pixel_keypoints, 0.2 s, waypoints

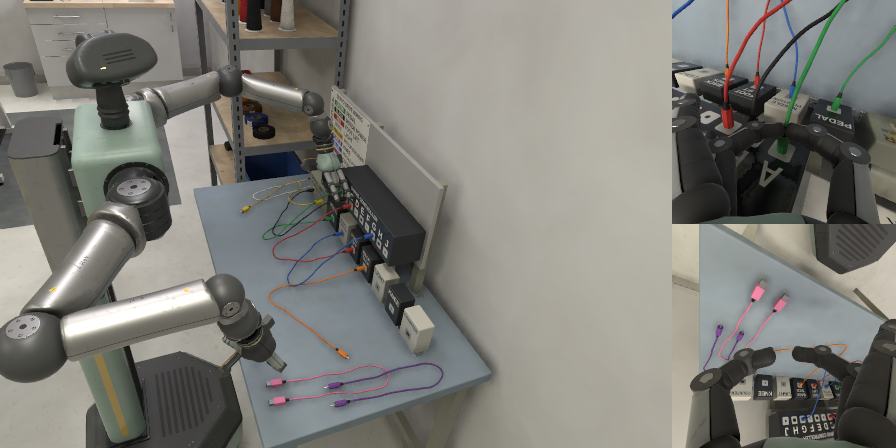R -160 302 1043, 9 55 83, -80 -46 39, 16, tips 0 -18 129, 23 101 131, 0 16 130, -23 102 129. L -12 -99 1567, 16 95 27, -40 -19 90, 0, tips 0 11 129, 23 -92 138, 0 -7 131, -23 -86 141. Base. Camera 1020, 8 -81 -59

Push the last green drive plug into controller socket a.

R417670500436705499422688502t500500500i500502499m500501500r500500500 L490404501494455504498456498t500488492i500510506m500518487r500504502 B500500500
